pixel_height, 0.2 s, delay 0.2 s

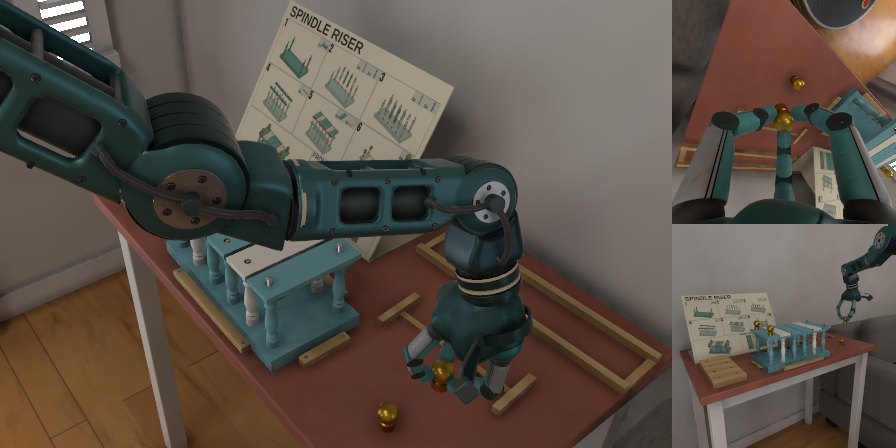R 129 626 533, -20 96 21, -65 -29 70, 22, tips 0 -19 152, 16 9 152, -18 10 152. Base. Camera 763, 1 62 78, 100 -1 0

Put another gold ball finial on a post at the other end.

R443368139500500500486t500508497i490495496m507496497 B500500500
